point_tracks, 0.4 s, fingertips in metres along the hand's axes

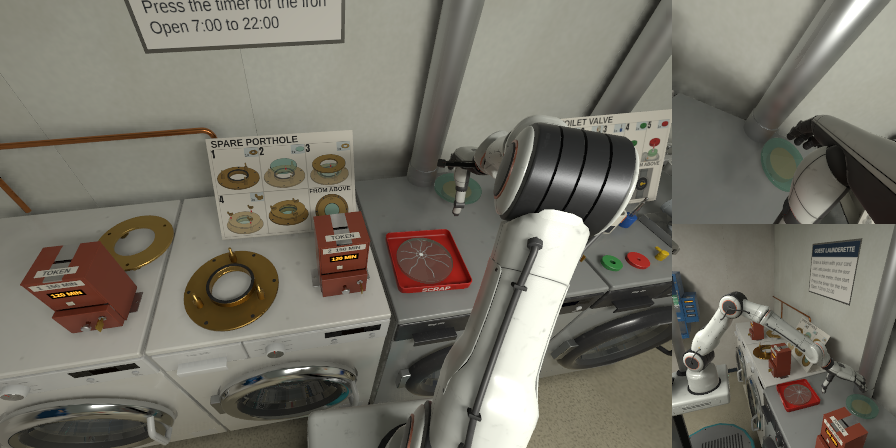R 370 -112 979, 3 58 81, 17 -80 57, 136, tips 22 -27 168, 30 161 170, 6 161 171, -17 161 165, -40 159 138. Base. Head -6 46. Camera 1587, 0 -70 -72
0: (465.8, 158.1, 0.882)
1: (455.1, 206.4, 0.935)
2: (452.9, 169.3, 1.024)
3 thumb: (0.022, -0.027, 0.168)
4 index: (0.030, 0.161, 0.170)
5 middle: (0.006, 0.161, 0.171)
6 ring: (-0.017, 0.161, 0.165)
7 little: (-0.040, 0.159, 0.138)
base: (0.000, 0.000, 0.000)
head: (-0.101, 0.800)

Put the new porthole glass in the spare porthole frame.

0: (467.7, 151.0, 0.906)
1: (453.6, 198.3, 0.956)
2: (459.2, 165.0, 1.045)
6 ring: (-0.018, 0.162, 0.165)
